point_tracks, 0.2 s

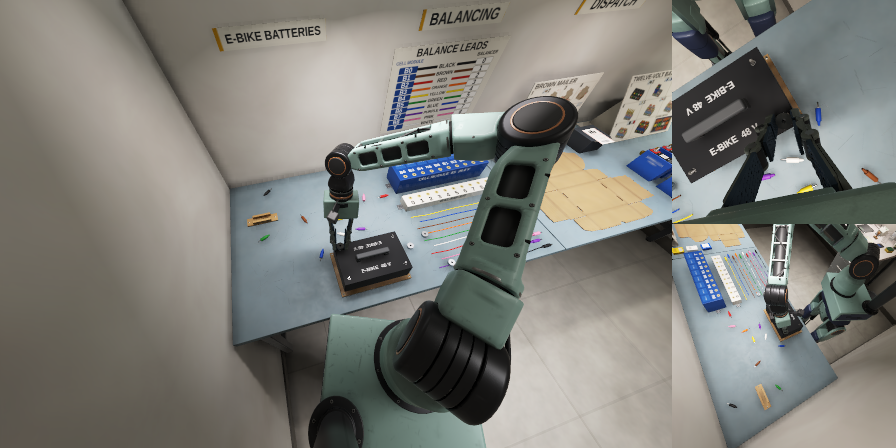R 14 61 730, 0 77 64, -100 0 0, 23. Base. Camera 752, 0 -56 -83
0: (339.9, 212.3, 0.654)
1: (346.0, 242.1, 0.730)
2: (332.6, 242.1, 0.730)
base: (0.000, 0.000, 0.000)

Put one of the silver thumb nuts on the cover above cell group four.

0: (339.8, 213.1, 0.657)
1: (344.1, 242.7, 0.734)
2: (334.5, 242.7, 0.734)
